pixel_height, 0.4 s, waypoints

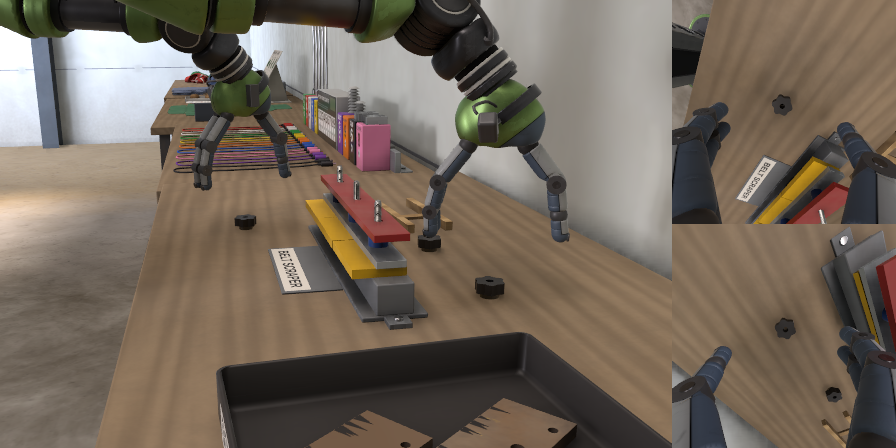R 169 197 751, 0 100 0, -96 0 27, 119, tips 0 -68 146, 12 68 147, -12 67 147. L -138 195 1057, 0 100 0, 82 0 57, 120, tips 0 69 146, 12 -68 147, -12 -68 147. Base. Camera 280, 0 25 97, 100 1 0

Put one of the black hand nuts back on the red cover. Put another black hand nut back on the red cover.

R493242061500500500466t500518500i500482500m500482500 L244186063500501500466t500481500i500519500m500519500 B500500500
